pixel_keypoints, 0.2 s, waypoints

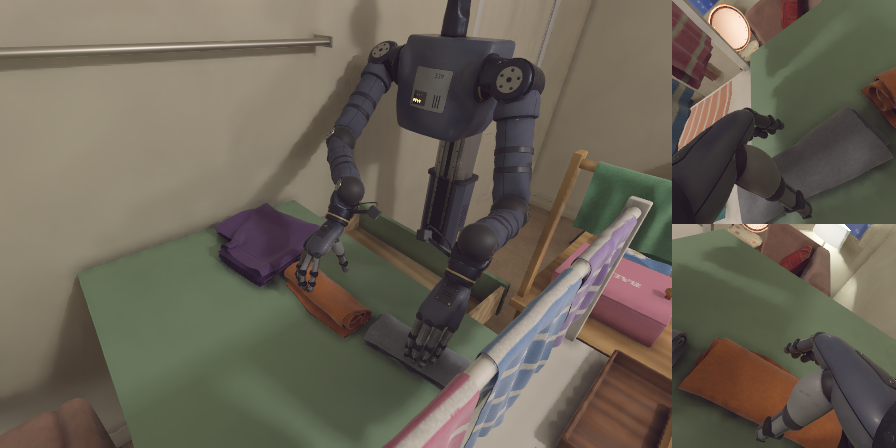R -22 132 866, 7 91 40, -76 31 -57, 96, tips 15 -12 123, 21 105 125, 4 106 126, -13 107 122, -28 104 102. L 183 230 721, -6 82 56, 64 -40 65, 96, tips 15 12 123, 21 -104 125, 4 -107 125, -12 -106 122, -28 -104 102. Base. Camera 1441, 3 -85 -53

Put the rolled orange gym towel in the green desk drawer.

R486514503t500500500i500502499m500500500r501500500l500500500 L600606504t500500500i500499500m500500500r500500500l500500500 B500500500
